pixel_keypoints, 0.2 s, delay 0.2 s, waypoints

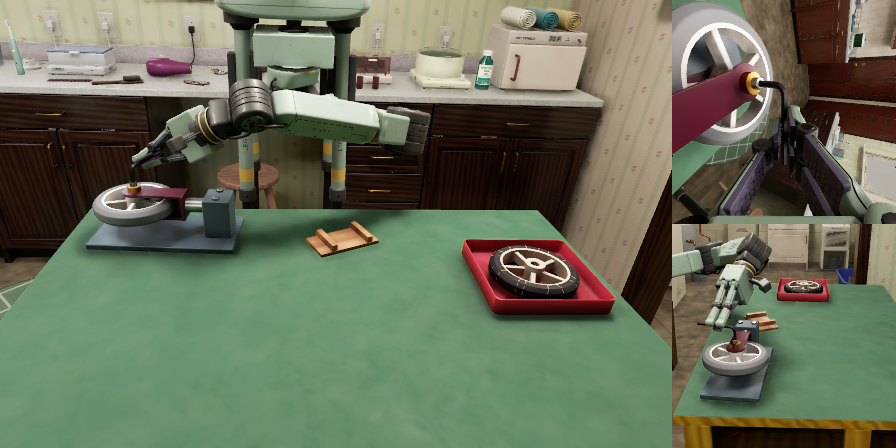R -356 -124 910, -87 30 40, -43 -86 -28, 5. Base. Camera 486, 4 -88 -48

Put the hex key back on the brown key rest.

R362344479320390485312376485 B500500500
